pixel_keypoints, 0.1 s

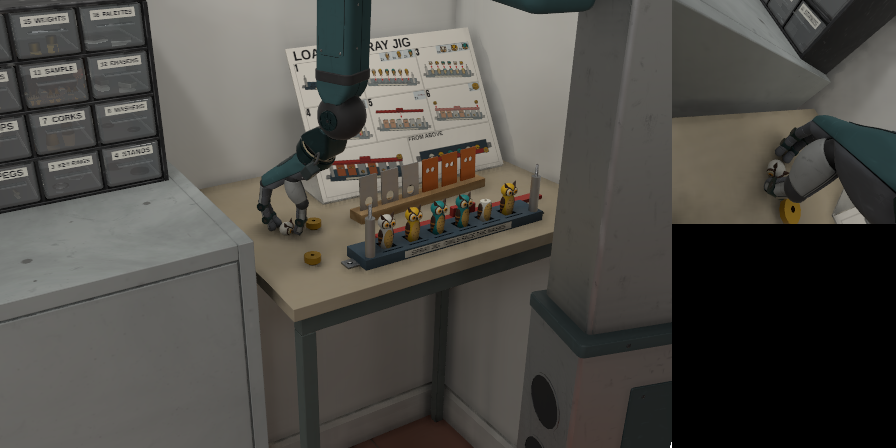R -86 0 1275, 5 89 45, -85 -20 49, 33, tips 15 23 125, 24 71 126, 6 71 125. Base. Camera 551, -2 -91 -42

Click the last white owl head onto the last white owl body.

R444402500461504501438495499t500503500i500497500m500497500 B500500500
